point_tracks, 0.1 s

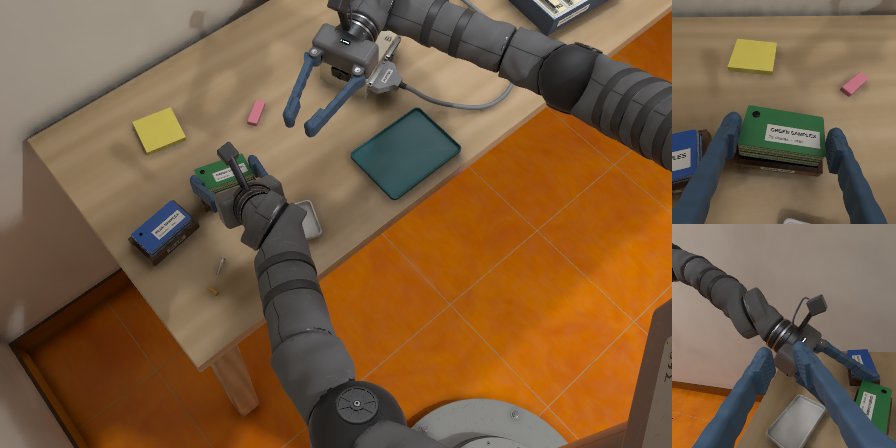R -52 -156 971, -48 83 -29, -87 -43 22, 20. L -187 -82 1099, -41 -34 85, 89 -36 28, 89. Camera 1773, 3 -44 -90
0: (338.7, 59.8, 1.006)
1: (312.2, 125.0, 0.967)
2: (289.2, 114.4, 0.975)
10: (246.0, 196.6, 0.998)
11: (255.0, 164.4, 1.115)
12: (195.3, 185.6, 1.084)

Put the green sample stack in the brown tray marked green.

0: (338.7, 59.9, 1.006)
1: (312.2, 125.0, 0.966)
2: (289.2, 114.4, 0.975)
10: (245.8, 203.2, 1.003)
11: (252.9, 166.8, 1.115)
12: (198.4, 187.7, 1.090)
